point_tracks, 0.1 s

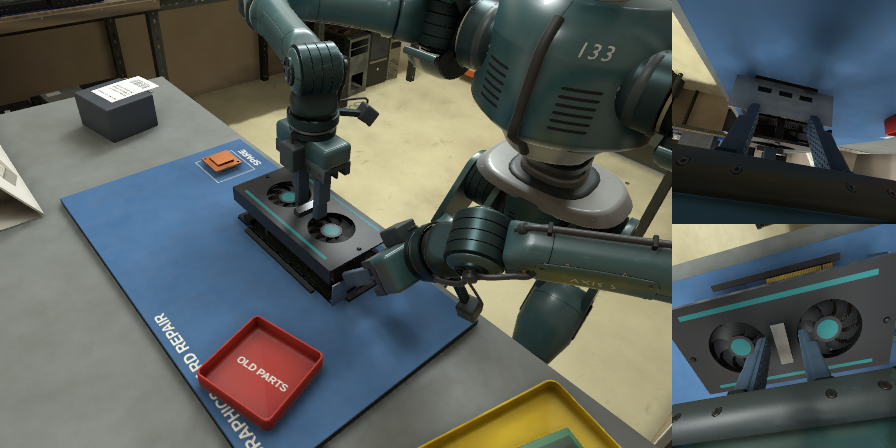R -38 -32 756, -5 78 63, 65 51 -57, 33. L 46 61 699, -49 20 85, -76 38 -53, 54. Base. Camera 544, 5 -78 -63
0: (311.7, 130.8, 0.680)
1: (299.1, 193.6, 0.771)
2: (321.0, 210.8, 0.740)
10: (423.0, 254.2, 0.597)
11: (347.9, 278.6, 0.679)
12: (386.7, 255.7, 0.718)
base: (0.000, 0.000, 0.000)

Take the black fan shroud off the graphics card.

0: (310.7, 131.3, 0.681)
1: (304.9, 199.2, 0.762)
2: (313.3, 205.7, 0.750)
10: (417.7, 255.4, 0.605)
11: (344.5, 279.2, 0.688)
12: (383.5, 256.3, 0.727)
